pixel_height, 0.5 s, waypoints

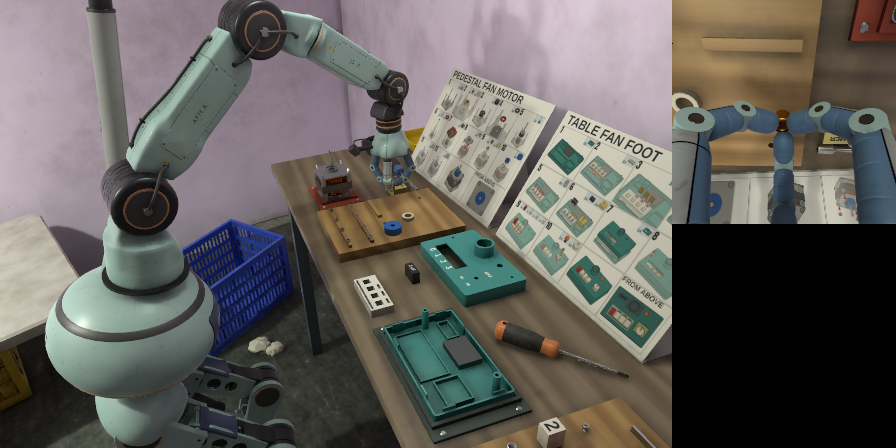R 85 568 1148, 0 100 0, 24 0 97, 10, tips 0 -14 133, 10 6 133, -12 6 133. Base. Camera 633, -5 50 87, 100 9 0

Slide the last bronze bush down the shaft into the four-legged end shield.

R332141159499500500490t500505497i493496495m507496495 B500500500
